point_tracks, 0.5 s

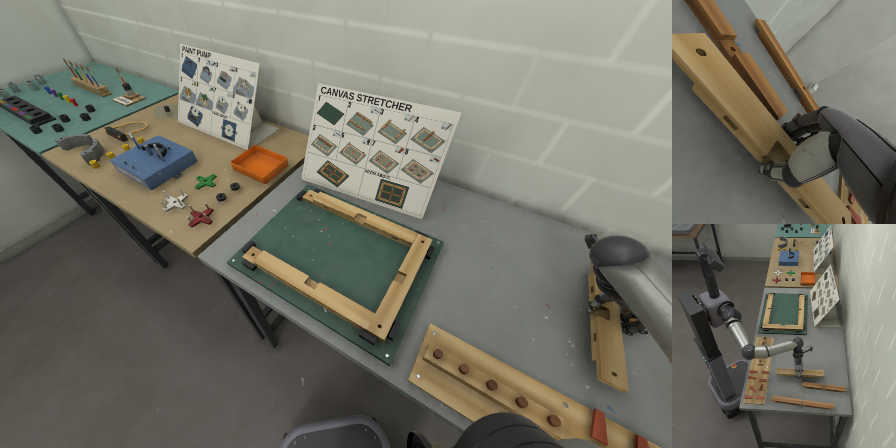R 576 195 565, 0 66 75, 89 35 -30, 34, tips 14 16 105, 18 62 105, 4 62 105, -11 61 102. Base. Head -8 49. Camera 585, 0 -65 -76
0: (656.1, 288.0, 0.474)
1: (589.8, 308.8, 0.573)
2: (619.8, 320.2, 0.557)
3: (0.014, 0.016, 0.105)
4: (0.018, 0.062, 0.105)
5: (0.004, 0.062, 0.105)
6: (-0.011, 0.061, 0.102)
base: (0.000, 0.000, 0.000)
head: (-0.144, 0.859)

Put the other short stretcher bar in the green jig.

0: (676.9, 277.1, 0.445)
1: (607.6, 302.6, 0.541)
2: (630.8, 311.1, 0.529)
3: (0.016, 0.055, 0.088)
4: (0.017, 0.039, 0.098)
5: (0.004, 0.049, 0.101)
6: (-0.010, 0.056, 0.100)
